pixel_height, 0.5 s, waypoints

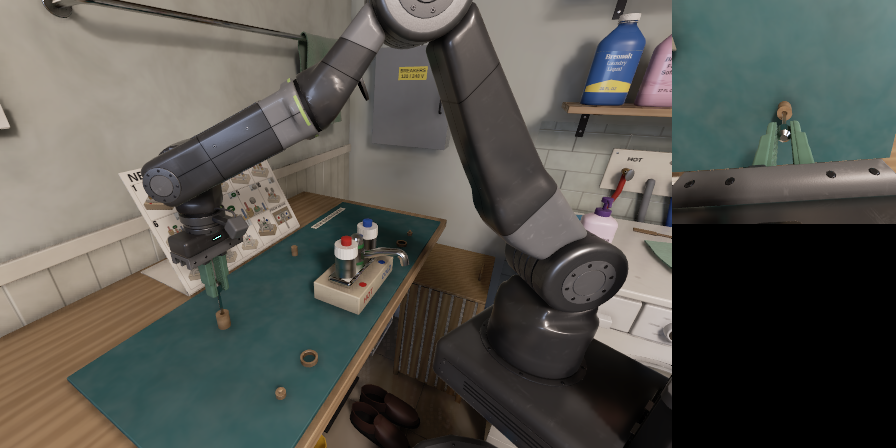R -218 339 461, 0 100 0, -50 0 -87, 15. Base. Camera 441, 0 42 91, 100 0 0

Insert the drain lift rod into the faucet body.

R220256158500500500485
